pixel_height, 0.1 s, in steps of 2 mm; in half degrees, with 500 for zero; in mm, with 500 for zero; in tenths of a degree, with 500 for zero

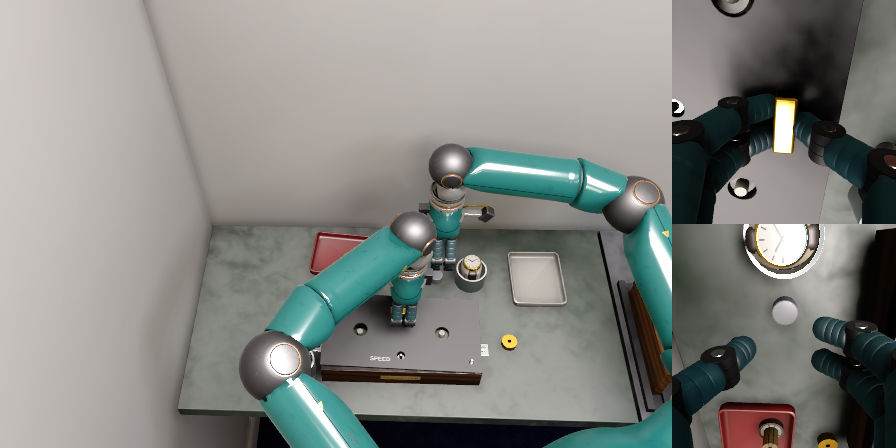R 149 1069 751, 0 100 -1, -4 -1 -100, 35, tips 0 -27 146, 12 26 146, -12 25 146. L 71 1082 633, -4 100 2, 6 -2 100, 7, tips 0 13 144, 12 -11 146, -12 -11 147. Base. Camera 1963, -3 79 61, 100 4 0

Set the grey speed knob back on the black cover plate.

R439250447t500500500i500500500m500500500 L400310440499499499493t500466477i500529483m500531483 B500500500
